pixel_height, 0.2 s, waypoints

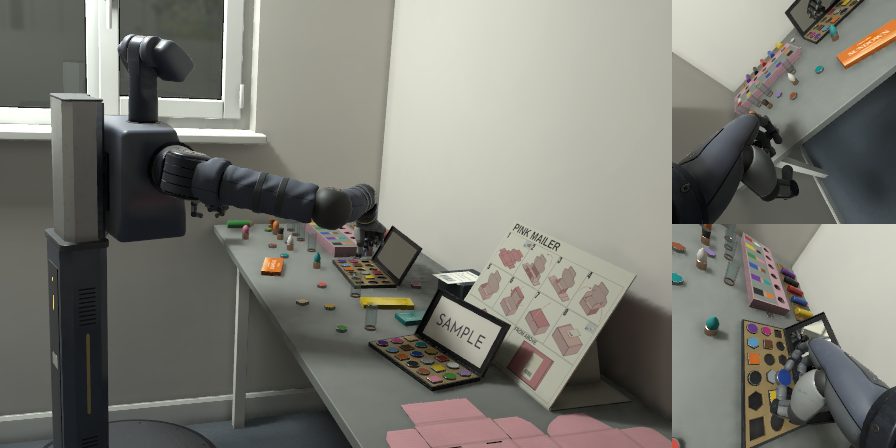R 114 590 2001, 1 100 3, 30 -3 95, 12, tips 18 27 106, 17 65 108, 6 43 70, -10 40 63, -21 39 56. L -362 579 2271, 2 100 5, -97 3 -25, 22, tips 16 -21 106, 17 -72 108, 6 -43 74, -9 -40 66, -21 -39 59. Base. Camera 659, 2 24 97, 100 -6 0

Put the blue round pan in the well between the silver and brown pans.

R362257049500496500499t500501500i500498499m500500501r500500500l500500500 L208218080t500500500i500500500m500500500r500500500l499500499 B500500500
